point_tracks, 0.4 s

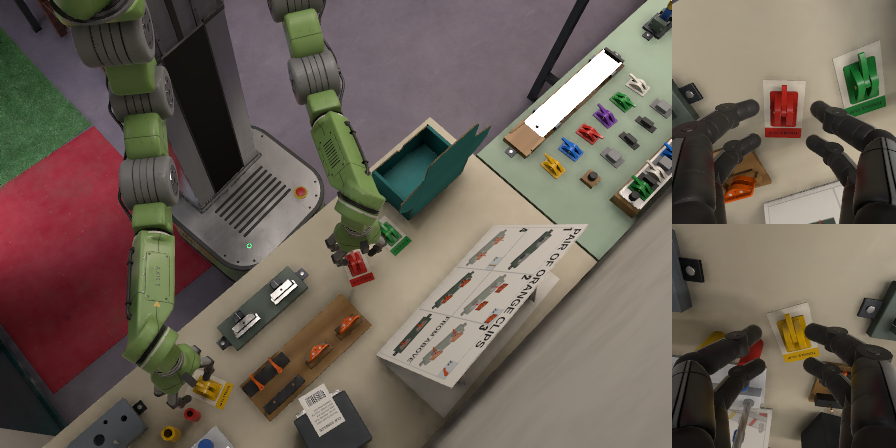R -298 322 1263, 6 47 88, 61 -71 34, 38, tips 18 -27 147, 18 27 147, -18 27 147, -18 -27 147. L 43 57 1373, -1 38 93, 94 -32 14, 46, tips 18 31 147, 18 -30 146, -18 -30 146, -18 31 146. Base. Camera 1364, 1 -38 -93
0: (172.1, 364.9, 1.157)
1: (179.0, 392.4, 1.253)
2: (198.7, 369.7, 1.273)
3: (0.018, -0.027, 0.147)
4: (0.018, 0.027, 0.147)
5: (-0.018, 0.027, 0.147)
6: (-0.018, -0.027, 0.147)
10: (356.2, 228.8, 1.262)
11: (367.9, 243.8, 1.377)
12: (340.4, 253.5, 1.368)
13: (0.018, 0.031, 0.147)
14: (0.018, -0.030, 0.146)
15: (-0.018, -0.030, 0.146)
16: (-0.018, 0.031, 0.146)
base: (0.000, 0.000, 0.000)

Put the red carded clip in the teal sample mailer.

0: (177.9, 363.3, 1.185)
1: (189.2, 384.5, 1.286)
2: (198.7, 373.6, 1.295)
3: (0.018, -0.012, 0.142)
4: (0.018, 0.005, 0.140)
5: (-0.018, 0.005, 0.140)
6: (-0.018, -0.005, 0.140)
10: (354.5, 232.0, 1.292)
11: (361.0, 248.3, 1.406)
12: (344.3, 254.2, 1.400)
13: (0.018, 0.017, 0.144)
14: (0.018, -0.012, 0.143)
15: (-0.018, -0.013, 0.143)
16: (-0.018, 0.014, 0.143)
